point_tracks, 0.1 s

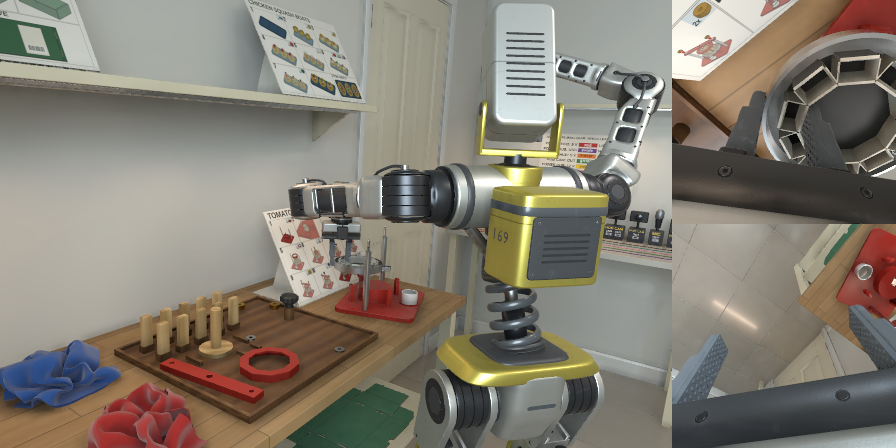R 502 -238 1317, -4 98 20, -97 1 -26, 110. L 11 112 1447, -5 98 19, 99 3 11, 34. Base. Camera 522, 4 -98 -20
0: (523.9, 90.4, 1.294)
1: (539.2, 136.6, 1.334)
2: (497.9, 135.0, 1.301)
10: (340.5, 221.2, 1.424)
11: (347.4, 260.7, 1.450)
12: (329.6, 260.3, 1.444)
base: (0.000, 0.000, 0.000)

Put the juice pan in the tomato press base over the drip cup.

0: (524.1, 90.4, 1.294)
1: (539.3, 136.7, 1.334)
2: (498.0, 135.0, 1.300)
10: (353.5, 225.9, 1.433)
11: (358.9, 265.0, 1.457)
12: (344.5, 264.6, 1.456)
